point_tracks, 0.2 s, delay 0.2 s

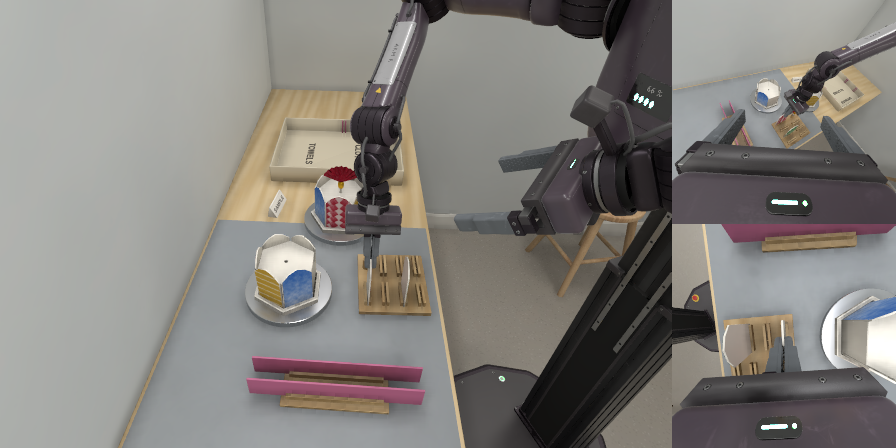R 73 79 893, -2 92 39, -100 -2 1, 2. L 190 -40 521, -59 2 81, 62 -64 46, 110. Base. Camera 757, 1 -76 -65
0: (372.4, 207.6, 0.846)
1: (374.6, 260.5, 0.893)
2: (364.3, 260.3, 0.893)
10: (593.8, 181.1, 0.424)
11: (510.9, 160.7, 0.551)
12: (463.7, 224.1, 0.491)
base: (0.000, 0.000, 0.000)

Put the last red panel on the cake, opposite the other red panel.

0: (363.1, 193.1, 0.826)
1: (365.4, 248.0, 0.873)
2: (355.7, 247.7, 0.873)
10: (594.3, 180.9, 0.424)
11: (511.3, 160.5, 0.551)
12: (464.1, 223.9, 0.491)
